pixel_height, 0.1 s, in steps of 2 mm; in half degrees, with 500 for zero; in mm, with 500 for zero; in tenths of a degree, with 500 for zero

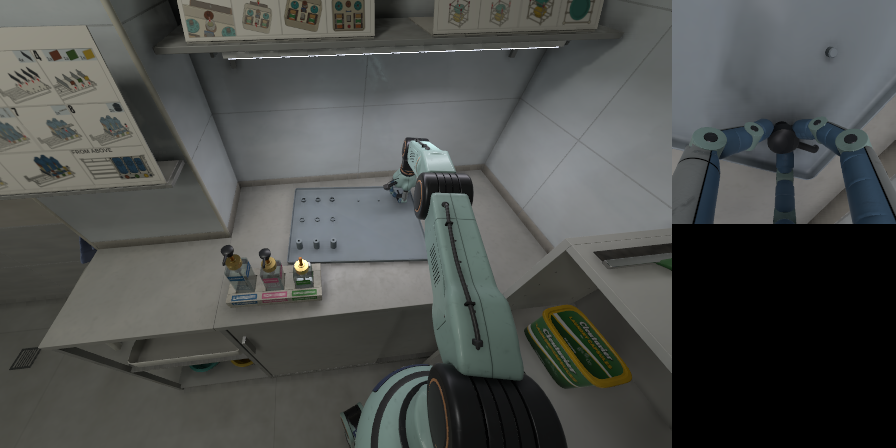R 264 713 763, 1 99 16, -2 -16 99, 22, tips 0 -20 146, 16 9 146, -16 11 146. Base. Camera 1562, 0 76 65, 100 0 0

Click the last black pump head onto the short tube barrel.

R399194429500499500501t500531480i463479468m536478470 B500500500
